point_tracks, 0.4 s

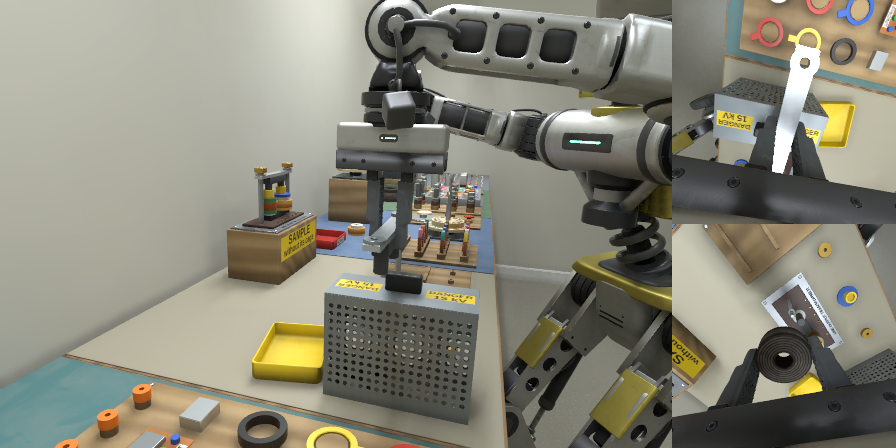R 100 -58 819, -2 98 22, 76 16 -63, 53. L 57 13 487, -2 97 22, -95 -9 30, 17. Base. Camera 335, 2 -98 -22
0: (392.4, 125.2, 0.793)
1: (373.1, 189.4, 0.842)
2: (406.1, 193.9, 0.795)
10: (393.0, 123.4, 0.460)
11: (370.7, 233.3, 0.493)
12: (404.1, 236.7, 0.481)
base: (0.000, 0.000, 0.000)

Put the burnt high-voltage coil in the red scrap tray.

0: (368.5, 125.7, 0.902)
1: (358.7, 182.3, 0.956)
2: (374.8, 186.2, 0.902)
10: (393.1, 122.4, 0.461)
11: (378.4, 233.1, 0.490)
12: (396.2, 234.9, 0.484)
